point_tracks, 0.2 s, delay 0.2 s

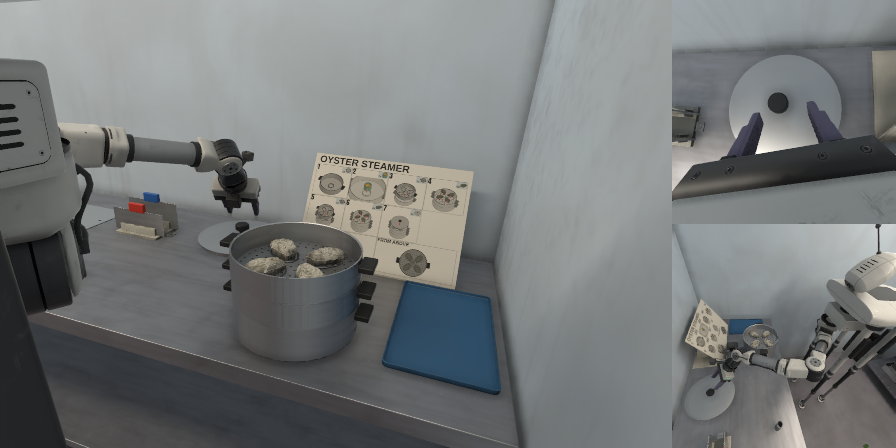R -256 -40 1077, -3 50 87, 100 8 -1, 62. Base. Camera 483, 6 -93 -37
0: (233.8, 183.0, 0.972)
1: (227.4, 207.2, 1.077)
2: (257.0, 209.6, 1.076)
base: (0.000, 0.000, 0.000)

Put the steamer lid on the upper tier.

0: (229.9, 185.8, 1.000)
1: (225.8, 208.0, 1.108)
2: (254.2, 211.0, 1.104)
